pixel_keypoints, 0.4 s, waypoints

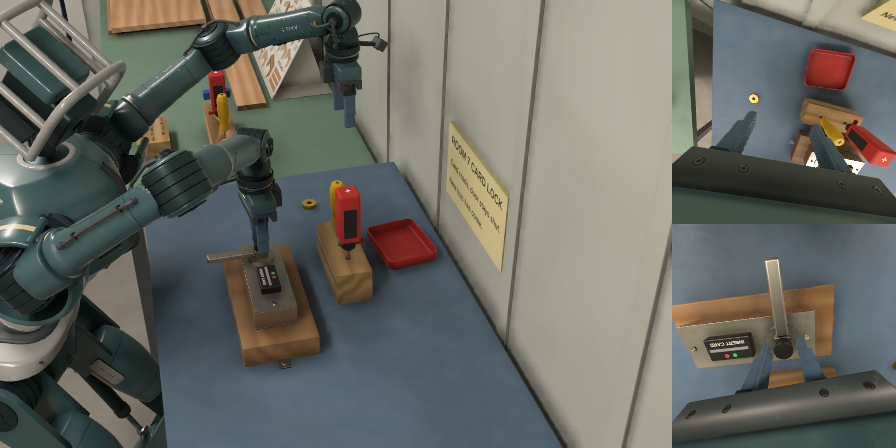R -146 32 1700, 2 83 55, -33 -52 79, 35. L 17 -229 1819, 2 83 55, 26 53 -81, 74. Base. Camera 1932, -2 -83 -55

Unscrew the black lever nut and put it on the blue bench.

R419444500415534502432513498 B500500500
